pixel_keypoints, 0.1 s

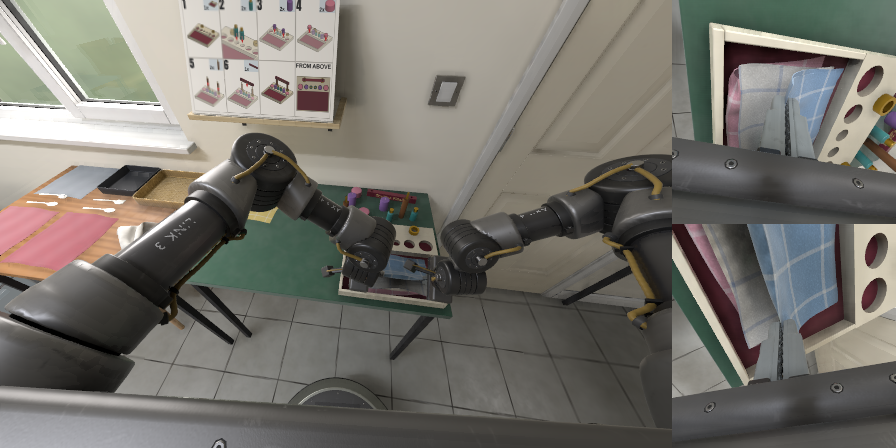R 269 166 661, 7 27 96, 14 -95 26, 2. L 70 145 680, 6 27 96, 14 -96 26, 2. Base. Head 3 49. Camera 1446, 0 -66 -75

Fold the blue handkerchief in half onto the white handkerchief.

R605588496589592499590585495 L523573496522572495522579499 B500500500
